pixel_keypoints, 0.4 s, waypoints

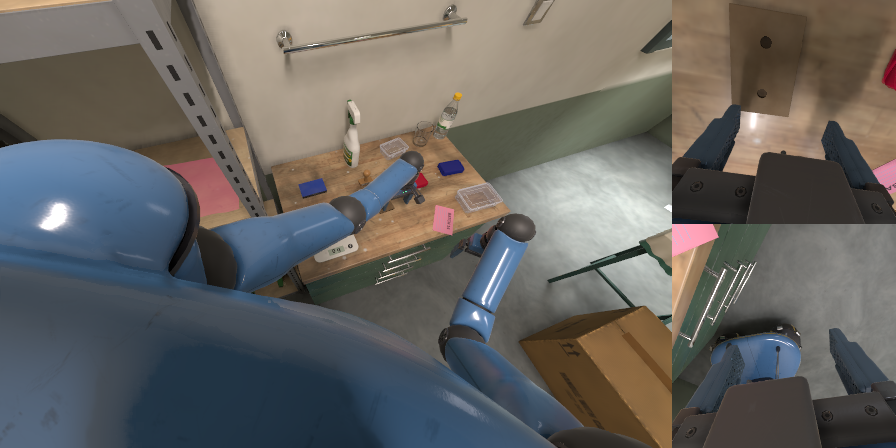R 449 120 755, 0 49 87, 90 38 -21, 94. L 238 -83 904, 0 49 87, 94 -29 16, 90. Camera 788, 0 -49 -87

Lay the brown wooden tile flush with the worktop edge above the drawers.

R652530501614541501649562500 L552432534558455531534466529
